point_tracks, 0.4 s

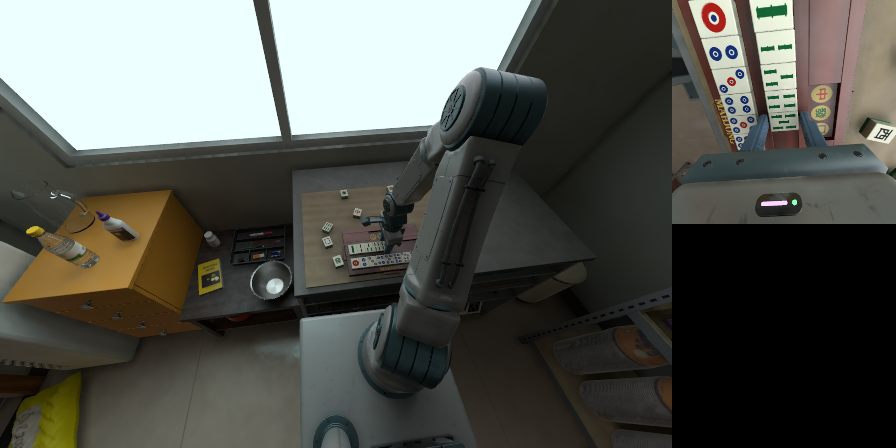R 180 77 820, 0 61 79, -13 -78 61, 46. Base. Camera 735, 0 -61 -79
0: (390.6, 224.0, 0.725)
1: (386.6, 251.7, 0.800)
2: (381.9, 236.6, 0.840)
base: (0.000, 0.000, 0.000)

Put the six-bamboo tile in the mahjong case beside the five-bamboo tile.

0: (384.2, 215.0, 0.704)
1: (380.2, 244.5, 0.778)
2: (376.8, 228.8, 0.820)
